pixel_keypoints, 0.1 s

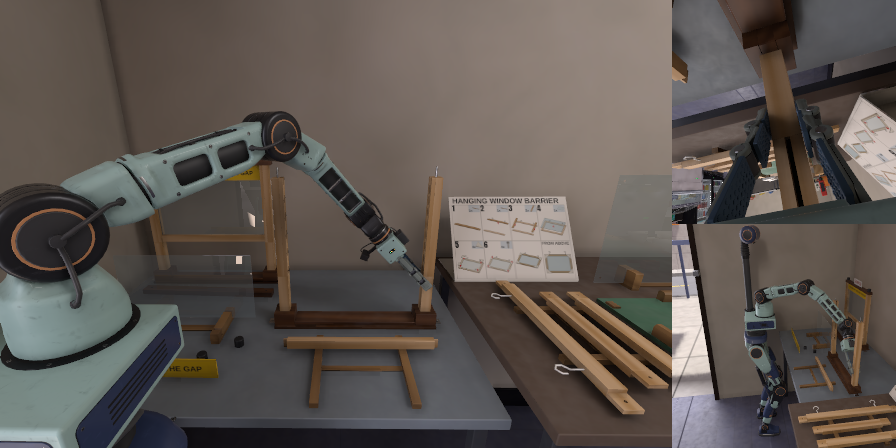R 255 165 934, 68 70 22, 1 -30 95, 29. Base. Camera 582, -1 -95 -30

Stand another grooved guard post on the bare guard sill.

R560542500589593486582574514 B500500500
